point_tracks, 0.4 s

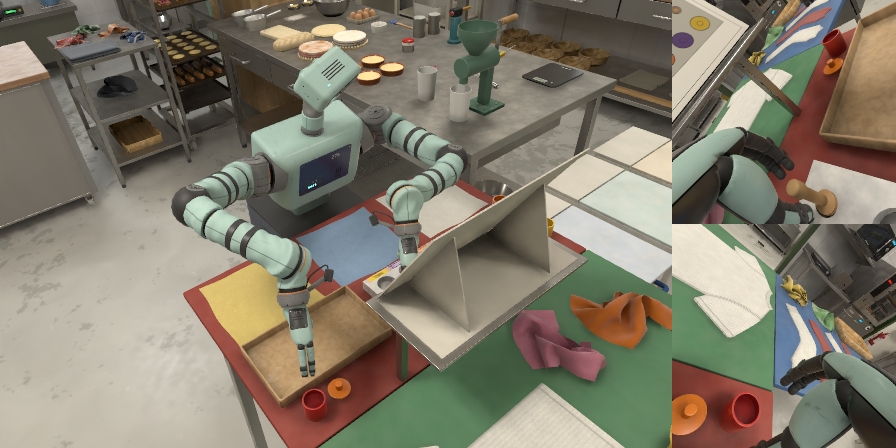R -57 268 1021, 7 78 62, 11 61 -78, 66, tips 13 1 105, 18 79 105, 4 79 105. L 174 138 1235, 7 78 62, -10 -61 78, 35, tips 13 -15 105, 20 -63 105, 6 -64 106. Base. Camera 1828, -7 -78 -62
0: (300.3, 315.2, 0.946)
1: (305.8, 337.7, 1.054)
2: (308.7, 372.1, 0.987)
3: (0.013, 0.001, 0.105)
4: (0.018, 0.079, 0.105)
5: (0.004, 0.079, 0.105)
10: (406.5, 242.4, 1.160)
11: (403.2, 271.3, 1.257)
12: (408.0, 287.1, 1.213)
13: (0.013, -0.015, 0.105)
14: (0.020, -0.063, 0.105)
15: (0.006, -0.064, 0.106)
base: (0.000, 0.000, 0.000)

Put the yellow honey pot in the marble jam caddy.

0: (300.2, 315.2, 0.946)
1: (305.7, 337.7, 1.054)
2: (308.5, 372.1, 0.987)
3: (0.013, 0.001, 0.104)
5: (0.004, 0.078, 0.105)
10: (413.7, 222.9, 1.165)
11: (409.2, 252.8, 1.263)
12: (415.8, 269.1, 1.216)
13: (0.012, -0.012, 0.105)
14: (0.020, -0.067, 0.105)
15: (0.006, -0.067, 0.106)
